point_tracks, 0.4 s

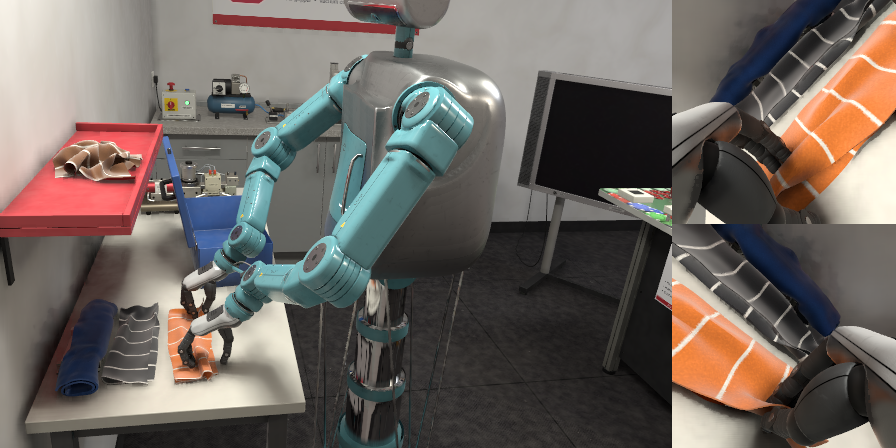R -336 217 1412, -13 92 36, -97 -6 -22, 0, tips 15 36 125, 19 51 126, 5 51 126. L -275 290 1249, -11 93 36, 98 3 21, 51, tips 15 -14 125, 21 -79 126, 4 -79 125. Base. Camera 768, 6 -93 -37
0: (199.0, 268.3, 1.369)
1: (200.7, 312.7, 1.415)
2: (192.2, 312.5, 1.410)
3: (0.015, 0.036, 0.125)
4: (0.019, 0.051, 0.126)
5: (0.005, 0.051, 0.126)
10: (208.2, 309.4, 1.206)
11: (223.5, 357.7, 1.257)
12: (189.8, 358.3, 1.242)
13: (0.015, -0.014, 0.125)
14: (0.021, -0.079, 0.126)
15: (0.004, -0.079, 0.125)
base: (0.000, 0.000, 0.000)

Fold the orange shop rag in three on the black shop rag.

0: (198.9, 268.3, 1.369)
1: (200.7, 312.7, 1.415)
2: (192.2, 312.5, 1.410)
3: (0.018, 0.059, 0.116)
4: (0.019, 0.037, 0.120)
5: (0.005, 0.044, 0.122)
10: (208.2, 311.7, 1.207)
11: (222.8, 359.9, 1.258)
12: (190.5, 360.5, 1.244)
13: (0.016, -0.017, 0.124)
14: (0.021, -0.077, 0.126)
15: (0.004, -0.077, 0.125)
